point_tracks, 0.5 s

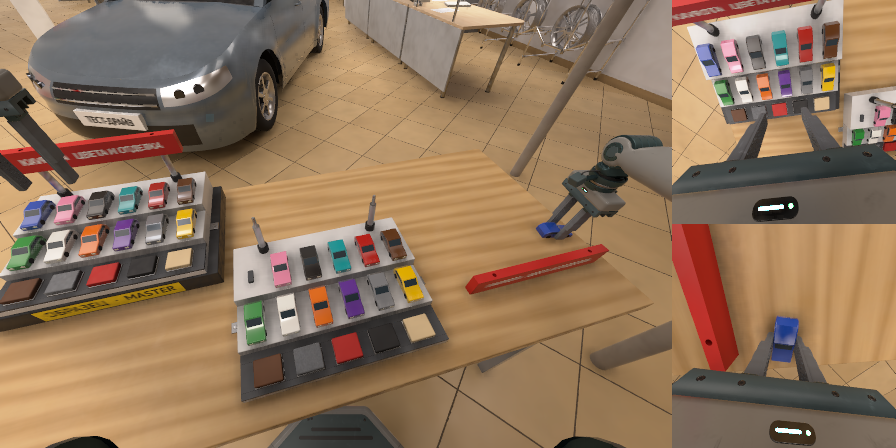R 644 15 764, 0 67 74, -3 -74 67, 37. L -517 -81 465, 0 67 75, 97 -19 17, 64. Base. Head 0 48. Camera 597, 0 -67 -75
0: (584.4, 197.9, 0.675)
1: (561.1, 235.9, 0.745)
2: (549.5, 221.0, 0.784)
10: (-24.9, 111.0, 0.375)
11: (71.1, 173.7, 0.472)
12: (16.5, 181.4, 0.458)
base: (0.000, 0.000, 0.000)
head: (0.001, 0.837)

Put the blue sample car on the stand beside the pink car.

0: (581.0, 190.5, 0.645)
1: (555.5, 229.4, 0.719)
2: (546.7, 216.9, 0.750)
10: (-24.8, 111.0, 0.375)
11: (71.2, 173.7, 0.472)
12: (16.6, 181.3, 0.458)
head: (-0.002, 0.837)
